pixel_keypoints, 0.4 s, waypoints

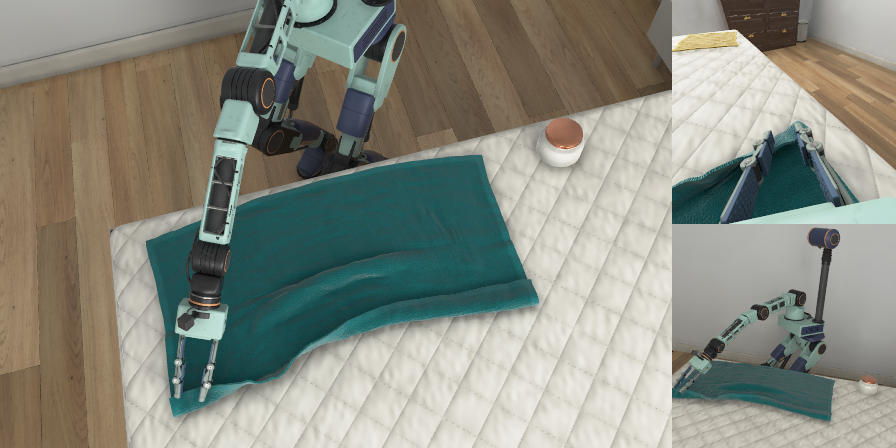R -300 341 1401, -17 97 15, -98 -17 -7, 36. Camera 2039, -8 -48 -88

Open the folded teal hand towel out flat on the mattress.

R364599470369688471342682471
